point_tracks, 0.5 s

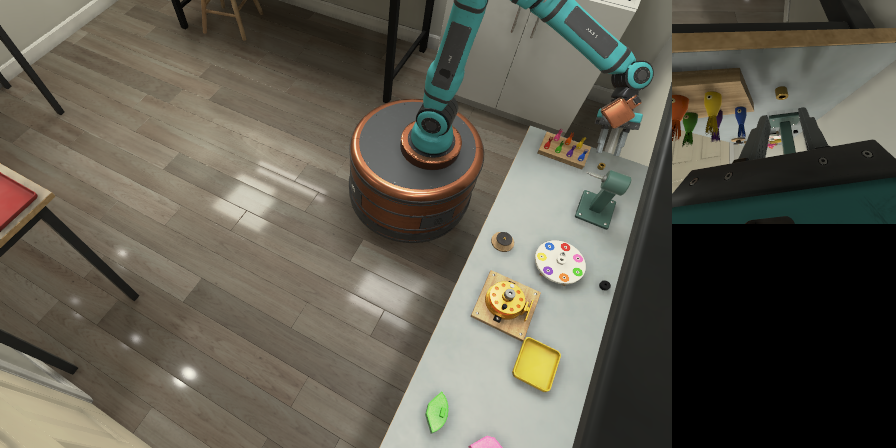R 847 -228 1391, -16 96 25, 96 21 -17, 40. Base. Camera 1952, -3 -52 -85
0: (619.9, 110.4, 1.361)
1: (597.3, 148.0, 1.396)
2: (618.0, 151.5, 1.386)
base: (0.000, 0.000, 0.000)

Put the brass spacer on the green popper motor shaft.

0: (614.7, 123.1, 1.384)
1: (592.4, 159.7, 1.419)
2: (612.7, 163.3, 1.408)
